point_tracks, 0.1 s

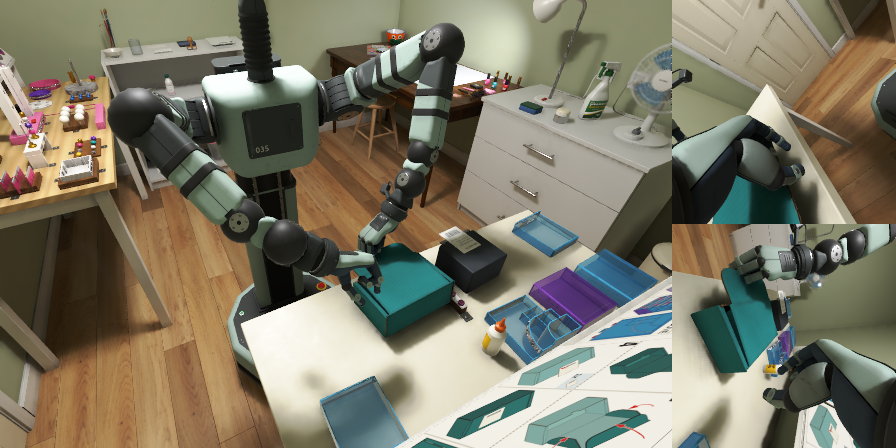R 61 130 658, 41 86 30, 78 -50 38, 14, tips 12 21 105, 12 58 105, 6 37 62, -8 34 56. L 88 77 879, 5 81 59, 84 -35 41, 14, tips 12 -21 104, 13 -57 105, 5 -37 62, -8 -34 55. Base. Camera 670, 0 -77 -63
0: (341.7, 238.2, 0.621)
1: (360.8, 298.5, 0.651)
2: (374.4, 288.0, 0.664)
3: (0.012, 0.021, 0.105)
4: (0.012, 0.058, 0.105)
5: (0.006, 0.037, 0.062)
6: (-0.008, 0.034, 0.056)
10: (371.1, 214.1, 0.808)
11: (375.8, 251.3, 0.885)
12: (364.9, 256.5, 0.872)
13: (0.012, -0.021, 0.104)
14: (0.013, -0.057, 0.105)
15: (0.005, -0.037, 0.062)
16: (-0.008, -0.034, 0.055)
base: (0.000, 0.000, 0.000)

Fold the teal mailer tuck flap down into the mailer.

0: (359.6, 240.7, 0.629)
1: (375.6, 299.3, 0.664)
2: (388.9, 289.1, 0.676)
5: (0.006, 0.036, 0.061)
10: (371.0, 214.3, 0.808)
11: (375.7, 251.4, 0.886)
12: (364.9, 256.6, 0.872)
15: (0.006, -0.036, 0.062)
